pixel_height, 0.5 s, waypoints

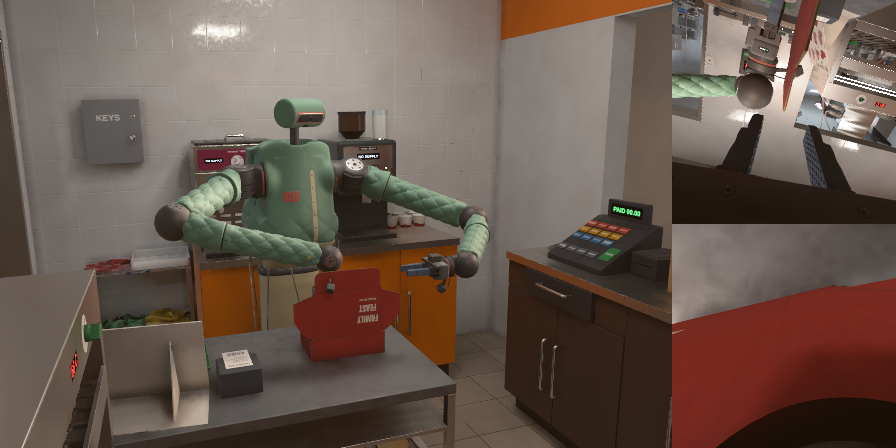R -29 664 1717, 2 100 -6, -96 0 -27, 58. L 220 502 1738, -96 0 -27, 27 3 -96, 42. Base. Camera 775, 0 19 98, 100 2 0

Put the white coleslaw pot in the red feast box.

R330331075500498500498 L406270273500500499500 B500500499
